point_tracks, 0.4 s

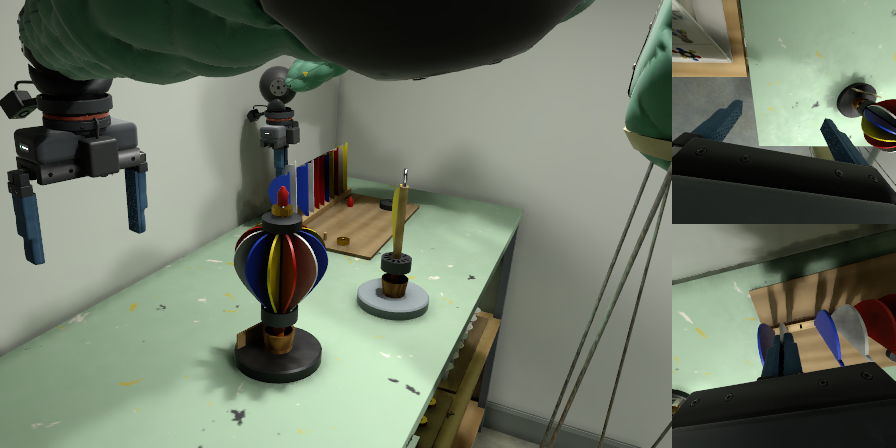R -132 -121 1429, 0 94 33, 39 -30 87, 3. L -269 12 646, -5 93 35, 61 -25 75, 110. Base. Camera 547, 6 -93 -35
0: (278.8, 123.0, 1.390)
1: (278.2, 173.8, 1.419)
2: (282.7, 171.6, 1.439)
10: (76.9, 125.1, 0.603)
11: (139.1, 219.4, 0.695)
12: (28.8, 251.4, 0.597)
base: (0.000, 0.000, 0.000)

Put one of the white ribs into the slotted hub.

0: (288.2, 99.3, 1.365)
1: (286.0, 151.3, 1.396)
2: (291.9, 150.1, 1.411)
10: (77.0, 125.2, 0.604)
11: (139.1, 219.5, 0.695)
12: (28.8, 251.4, 0.597)
